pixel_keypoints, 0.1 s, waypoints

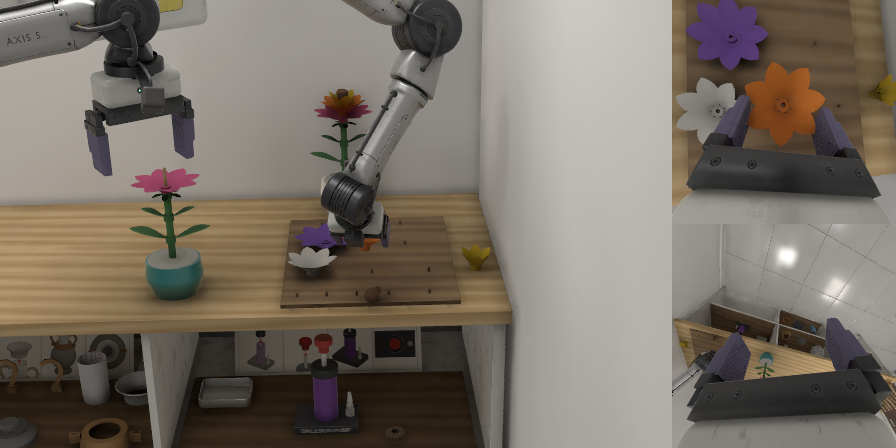R -233 -85 1336, 3 92 39, -86 23 -46, 94. L 50 20 2073, 17 38 91, 98 5 -20, 76. Base. Camera 927, -3 -92 -39

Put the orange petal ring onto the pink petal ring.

R298249500 L488442487517480491470481486 B500500500
